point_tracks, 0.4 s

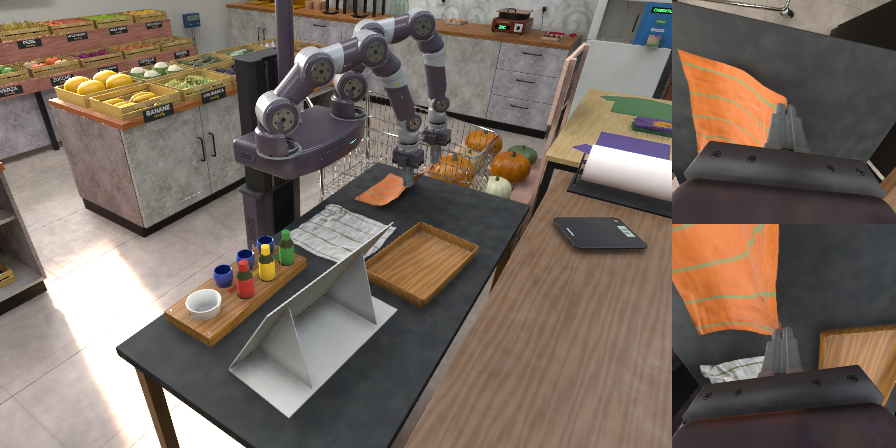R 246 -144 1538, 7 82 57, 82 28 -50, 2. L 376 -243 1698, 6 83 55, 82 27 -50, 2. Base. Camera 836, 2 -84 -54
0: (407.3, 149.2, 1.470)
1: (403.7, 180.4, 1.543)
2: (409.5, 181.8, 1.532)
10: (436.1, 128.9, 1.632)
11: (436.8, 159.5, 1.693)
12: (431.4, 158.3, 1.703)
base: (0.000, 0.000, 0.000)

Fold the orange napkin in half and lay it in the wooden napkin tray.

0: (407.0, 120.5, 1.414)
1: (405.3, 153.8, 1.490)
2: (410.8, 154.9, 1.480)
10: (437.3, 102.2, 1.582)
11: (439.6, 134.3, 1.643)
12: (434.4, 133.5, 1.654)
